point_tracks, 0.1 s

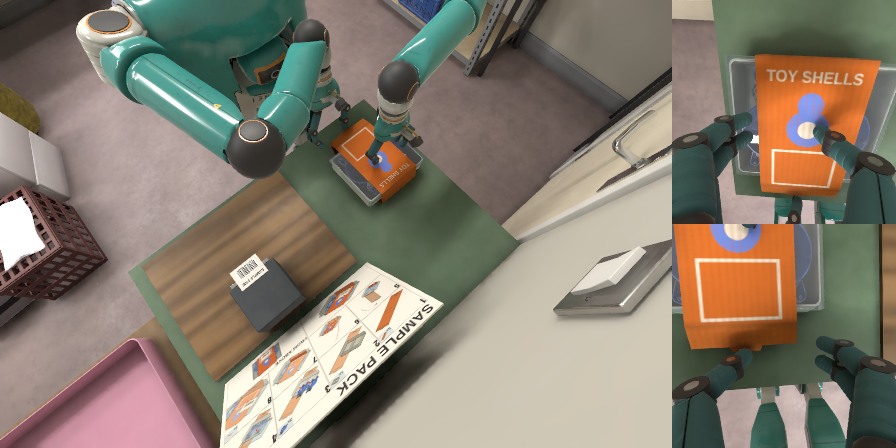R -13 -240 820, 16 58 80, -76 59 -27, 70, tips 0 -44 146, 12 43 147, -12 43 146. L 131 -187 786, 8 30 95, -76 63 -13, 67, tips 0 41 145, 12 -43 147, -12 -43 147. Base. Camera 759, -4 -31 -95
0: (321.1, 90.3, 0.724)
1: (342.7, 123.5, 0.833)
2: (316.8, 140.8, 0.808)
3: (0.000, -0.044, 0.146)
4: (0.012, 0.043, 0.147)
5: (-0.012, 0.043, 0.146)
10: (391.1, 120.0, 0.672)
11: (373.9, 159.5, 0.780)
12: (399.3, 138.9, 0.792)
13: (0.000, 0.041, 0.145)
14: (0.012, -0.043, 0.147)
15: (-0.012, -0.043, 0.147)
base: (0.000, 0.000, 0.000)

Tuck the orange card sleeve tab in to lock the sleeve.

0: (322.1, 93.0, 0.731)
1: (343.2, 125.5, 0.840)
2: (317.4, 142.8, 0.815)
10: (390.9, 122.5, 0.679)
11: (374.6, 160.2, 0.789)
12: (399.4, 139.7, 0.799)
13: (0.000, 0.040, 0.146)
